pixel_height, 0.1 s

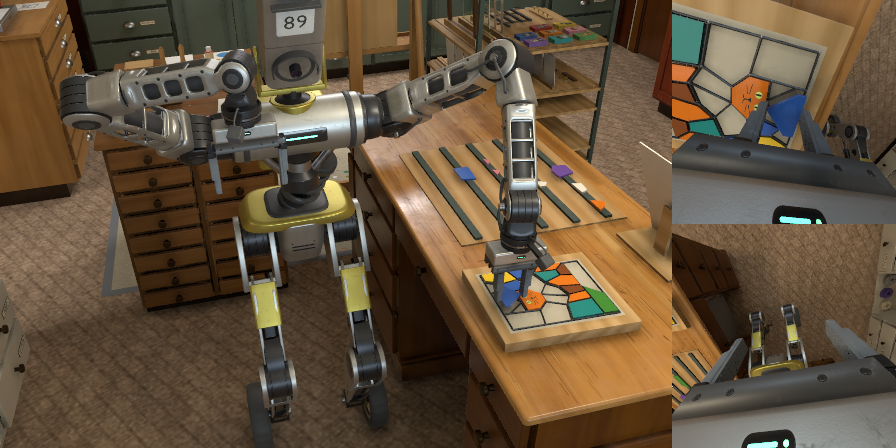R -185 579 1064, 0 100 0, -98 0 -22, 110. L 321 872 1074, -1 100 1, -98 -1 -18, 45. Base. Camera 931, -3 54 84, 100 5 0

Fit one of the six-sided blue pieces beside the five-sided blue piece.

R250180352 L510293055500500500499 B500500500
